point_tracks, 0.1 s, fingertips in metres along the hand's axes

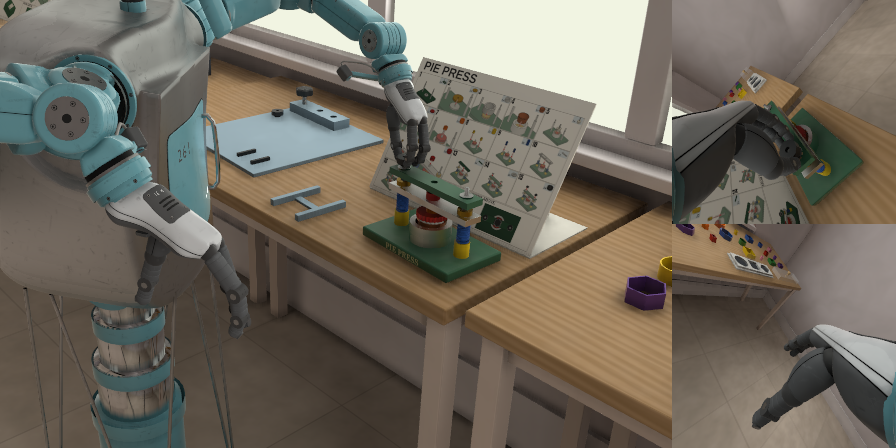R -151 86 843, -2 90 44, 92 19 -35, 96, tips 15 -12 123, 21 106 124, 4 106 125. L 128 -124 1501, 0 91 42, -53 -36 77, 23, tips 15 -27 124, 24 -65 125, 6 -65 125. Base. Camera 710, 1 -90 -44
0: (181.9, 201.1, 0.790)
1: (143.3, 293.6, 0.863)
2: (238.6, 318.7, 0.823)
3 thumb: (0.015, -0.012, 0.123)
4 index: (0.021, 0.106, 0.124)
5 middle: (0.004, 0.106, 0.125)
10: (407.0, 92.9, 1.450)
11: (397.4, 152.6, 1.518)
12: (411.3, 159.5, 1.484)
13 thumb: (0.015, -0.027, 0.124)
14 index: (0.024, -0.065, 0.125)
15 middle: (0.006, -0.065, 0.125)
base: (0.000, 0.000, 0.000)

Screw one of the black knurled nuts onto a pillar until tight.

0: (181.6, 200.7, 0.790)
1: (143.1, 293.2, 0.863)
2: (238.3, 318.3, 0.823)
10: (407.1, 92.7, 1.452)
11: (401.5, 153.2, 1.515)
12: (406.2, 158.4, 1.490)
13 thumb: (0.016, -0.042, 0.120)
14 index: (0.023, -0.057, 0.122)
15 middle: (0.006, -0.057, 0.122)
